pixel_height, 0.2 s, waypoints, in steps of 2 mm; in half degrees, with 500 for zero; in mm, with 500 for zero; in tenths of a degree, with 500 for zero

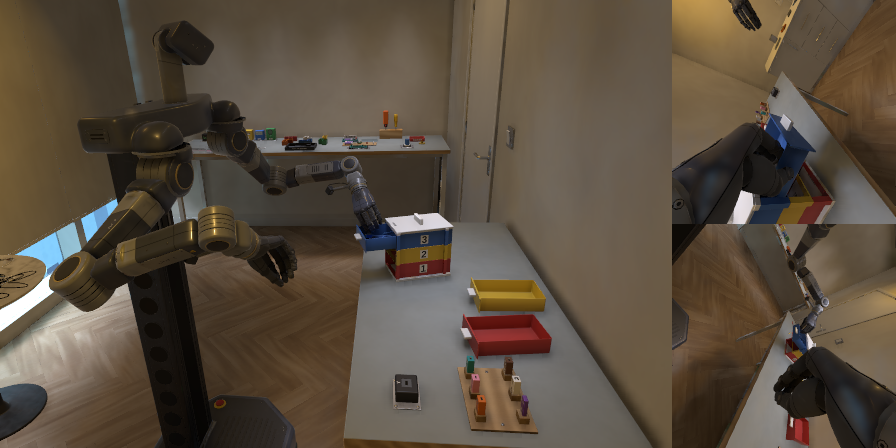R -144 478 896, 43 90 8, 8 -13 99, 0, tips 15 42 124, 21 51 126, 5 50 125, -12 51 122, -28 53 109. L 94 582 1429, 39 91 -15, 12 11 99, 0, tips 15 -40 123, 21 -52 126, 4 -50 124, -12 -47 121, -27 -49 109. Base. Camera 1570, -1 36 93, 100 4 0

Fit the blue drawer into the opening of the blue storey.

R279279546t501502499i500498499m500499500r500500500l500501500 L370229494500502499500t502457472i497534478m502514491r500504498l500500500 B500499500
